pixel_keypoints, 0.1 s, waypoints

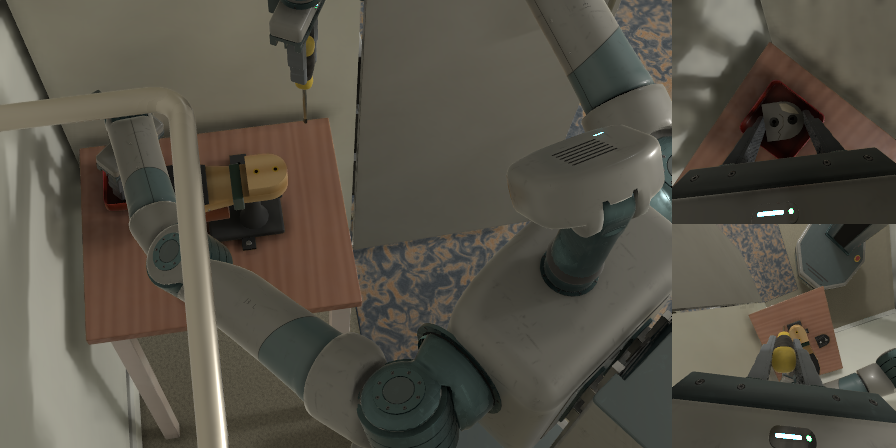R -50 -243 1451, -1 46 89, -34 83 -44, 31. L -388 -88 1814, -16 36 92, 59 -71 38, 70. Base. Camera 1586, 1 -47 -88

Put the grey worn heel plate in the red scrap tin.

R465186500470255495465270505 L296392501312410500285453502 B500501500
